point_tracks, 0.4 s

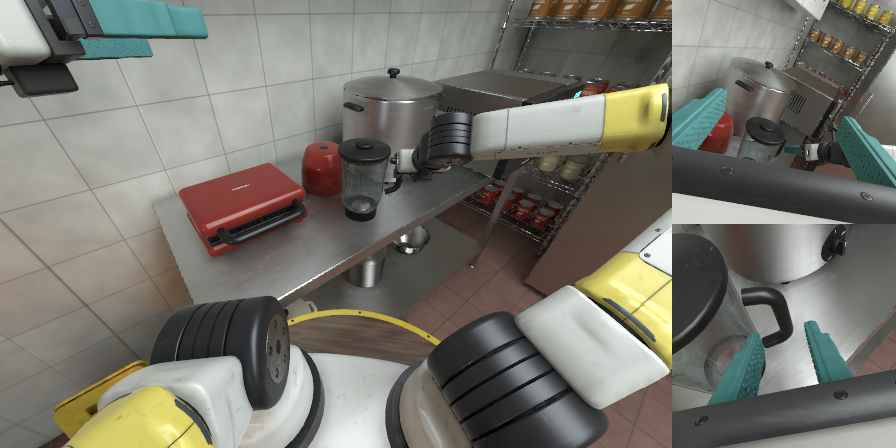R 189 -138 718, -3 2 100, 100 -3 3, 42. L -193 -208 295, 54 -47 70, 83 18 -53, 110. Camera 513, 0 -78 -63
0: (420.9, 160.6, 0.598)
1: (393.8, 172.1, 0.717)
2: (416.5, 171.6, 0.719)
10: (9.8, 31.4, 0.211)
11: (193.1, 21.6, 0.261)
12: (135.2, 45.0, 0.329)

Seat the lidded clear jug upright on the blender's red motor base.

0: (414.6, 165.2, 0.641)
1: (390.0, 175.3, 0.760)
2: (411.4, 174.9, 0.762)
10: (9.8, 31.7, 0.211)
11: (193.1, 21.7, 0.260)
12: (135.1, 45.0, 0.329)
